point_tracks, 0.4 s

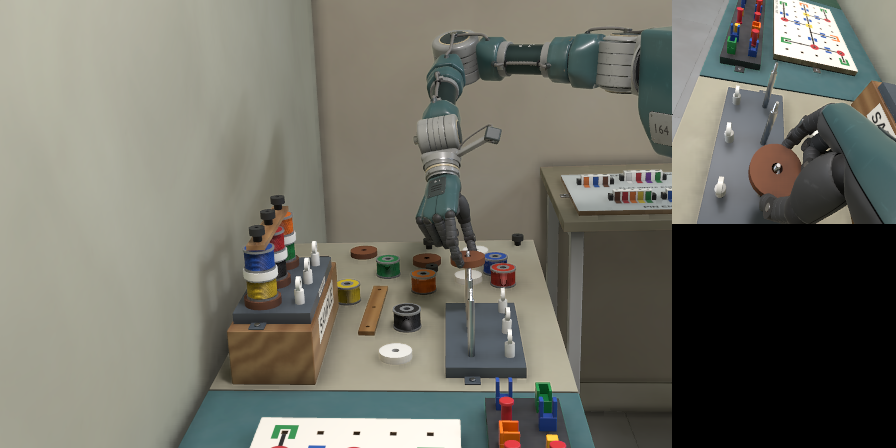R 219 50 1466, 36 93 12, -45 29 -85, 33, tips 15 14 124, 15 80 125, 6 45 62, -10 42 56, -22 42 51. Base. Camera 620, -6 -95 -30
0: (440.0, 186.7, 1.452)
1: (469.3, 247.8, 1.489)
2: (459.2, 257.7, 1.444)
3: (0.015, 0.014, 0.124)
4: (0.015, 0.080, 0.125)
5: (0.006, 0.045, 0.062)
6: (-0.010, 0.042, 0.056)
7: (-0.022, 0.042, 0.051)
base: (0.000, 0.000, 0.000)

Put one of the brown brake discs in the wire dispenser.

0: (440.7, 216.6, 1.467)
1: (468.1, 277.8, 1.498)
2: (461.0, 285.4, 1.466)
3: (0.016, 0.028, 0.122)
4: (0.016, 0.066, 0.124)
6: (-0.010, 0.042, 0.057)
